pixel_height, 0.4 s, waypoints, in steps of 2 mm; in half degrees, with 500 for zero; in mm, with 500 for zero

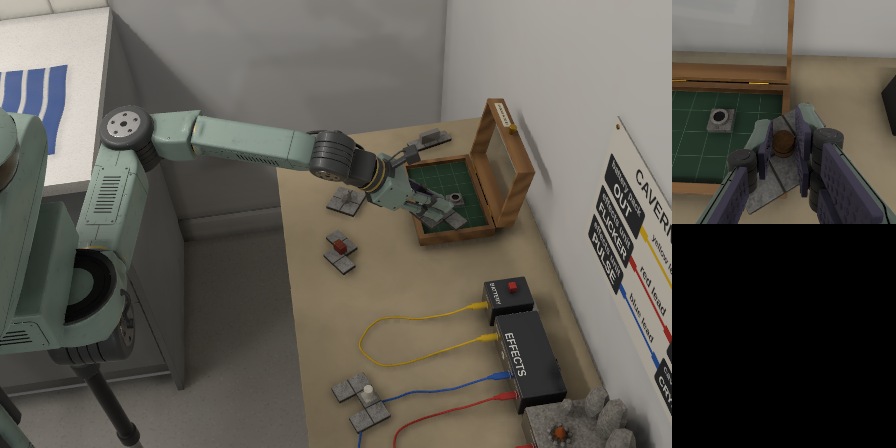R 124 1062 974, 75 65 12, 17 0 -99, 17. Camera 1976, -4 75 66, 100 6 0

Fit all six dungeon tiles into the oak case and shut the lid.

R455160454501555499492
